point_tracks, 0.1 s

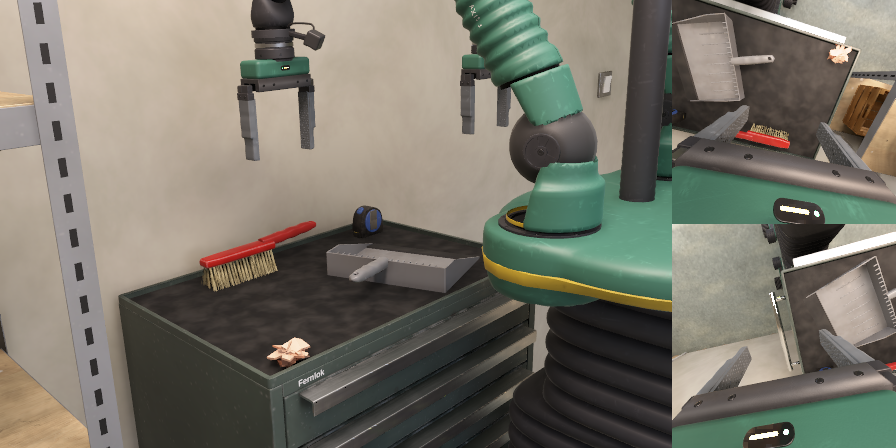R 312 -207 1427, 4 96 28, -73 22 -65, 110. L -92 -128 1145, 4 96 28, -71 23 -67, 109. Base. Camera 474, -4 -96 -28
0: (486.0, 64.3, 1.394)
1: (502.9, 119.5, 1.469)
2: (466.0, 127.5, 1.385)
10: (275.0, 72.7, 1.111)
11: (249.3, 152.2, 1.101)
12: (308.3, 140.4, 1.188)
base: (0.000, 0.000, 0.000)

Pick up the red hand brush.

0: (486.0, 64.4, 1.394)
1: (502.8, 119.6, 1.470)
2: (466.0, 127.5, 1.386)
10: (274.9, 83.0, 1.142)
11: (257.1, 160.7, 1.128)
12: (300.7, 148.3, 1.223)
